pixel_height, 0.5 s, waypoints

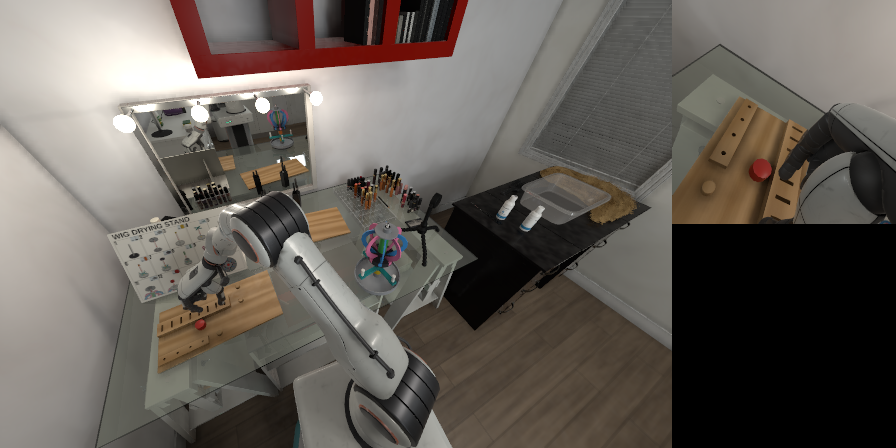R -459 779 385, 3 100 -4, -93 1 -38, 30, tips 21 31 177, 22 103 178, 9 62 106, -14 57 94, -30 55 84. Base. Camera 872, 0 69 72, 100 0 0

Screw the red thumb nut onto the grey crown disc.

R193311066505489504500t500500499i500500500m500500499r500500499l500500500 B500500500
